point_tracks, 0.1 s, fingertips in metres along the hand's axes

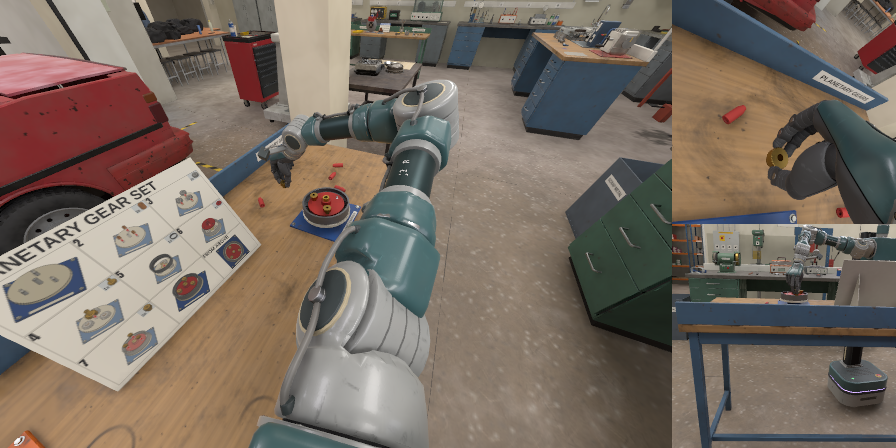R -177 -145 762, -1 69 72, -68 -53 50, 18, tips 15 28 124, 23 63 125, 6 61 126, -10 42 56, -22 42 51. Base. Head -78 46. Camera 1393, 0 -69 -72
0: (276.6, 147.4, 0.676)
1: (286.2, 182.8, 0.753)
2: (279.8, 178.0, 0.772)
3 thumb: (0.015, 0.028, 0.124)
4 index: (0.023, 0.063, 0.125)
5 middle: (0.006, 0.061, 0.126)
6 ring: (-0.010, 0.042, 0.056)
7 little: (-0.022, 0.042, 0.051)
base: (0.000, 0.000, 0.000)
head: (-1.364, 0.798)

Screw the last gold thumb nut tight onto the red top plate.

0: (294.8, 146.3, 0.663)
1: (301.6, 181.4, 0.744)
2: (296.7, 178.8, 0.754)
3 thumb: (0.015, 0.044, 0.120)
4 index: (0.023, 0.055, 0.123)
5 middle: (0.006, 0.053, 0.123)
6 ring: (-0.010, 0.043, 0.056)
7 little: (-0.021, 0.042, 0.051)
head: (-1.363, 0.798)
